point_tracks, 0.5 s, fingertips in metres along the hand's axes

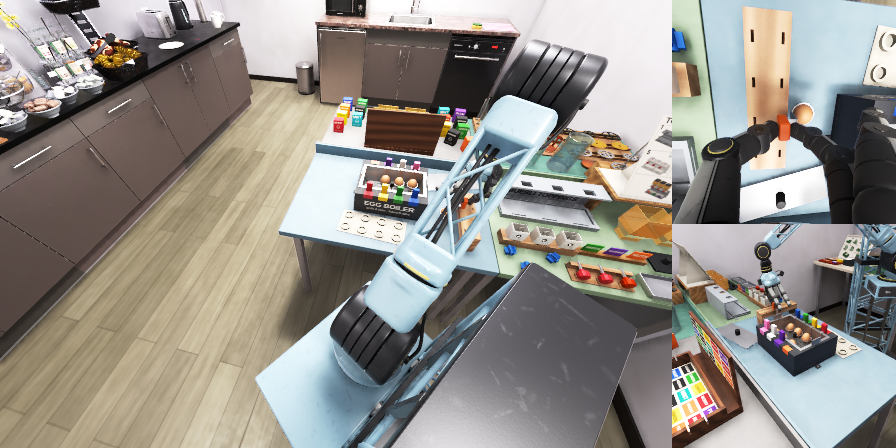R 520 -100 983, -13 71 69, -97 -25 7, 10, tips 0 -18 175, 30 108 170, 0 15 177, -30 109 170. Camera 1583, 0 -64 -77
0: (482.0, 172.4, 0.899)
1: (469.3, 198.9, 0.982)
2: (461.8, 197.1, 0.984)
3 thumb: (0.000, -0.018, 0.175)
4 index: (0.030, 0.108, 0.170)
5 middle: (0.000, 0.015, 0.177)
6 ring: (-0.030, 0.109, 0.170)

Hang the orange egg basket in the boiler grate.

0: (484.5, 168.1, 0.885)
1: (470.2, 195.1, 0.968)
2: (465.1, 193.9, 0.969)
3 thumb: (0.000, -0.005, 0.170)
4 index: (0.030, 0.104, 0.172)
5 middle: (0.000, -0.005, 0.168)
6 ring: (-0.030, 0.106, 0.171)
